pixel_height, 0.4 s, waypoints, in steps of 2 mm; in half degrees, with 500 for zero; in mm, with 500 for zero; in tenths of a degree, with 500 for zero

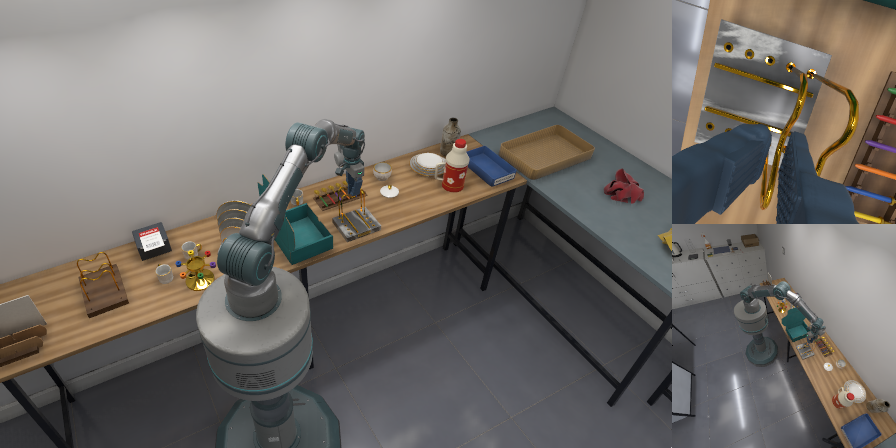R 54 1321 1619, 1 100 -4, -46 4 89, 11. Base. Camera 2283, -1 68 73, 100 1 0

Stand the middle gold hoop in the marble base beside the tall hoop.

R330174538492463510509 B500500500
